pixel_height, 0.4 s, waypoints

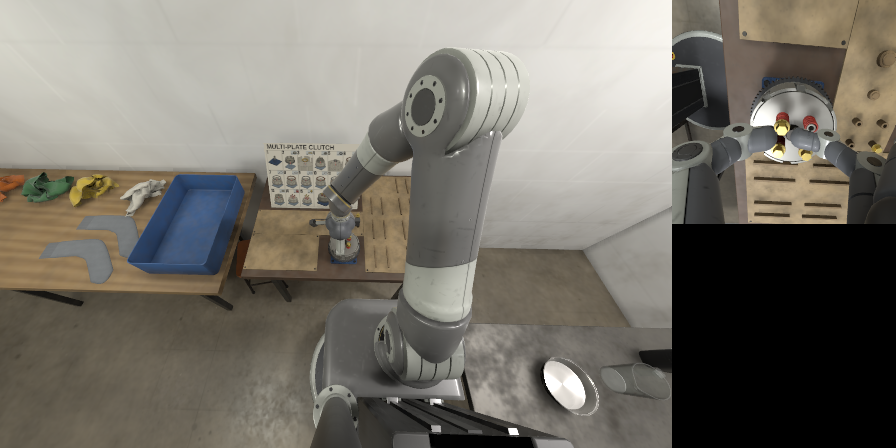R 14 758 414, 0 100 1, 0 -1 100, 13, tips 0 -19 158, 30 125 157, 0 17 161, -30 125 157. Camera 875, 0 84 55, 100 0 0

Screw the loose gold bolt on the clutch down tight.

R338241116500397500501t500500500i500500500m500500500r500499500
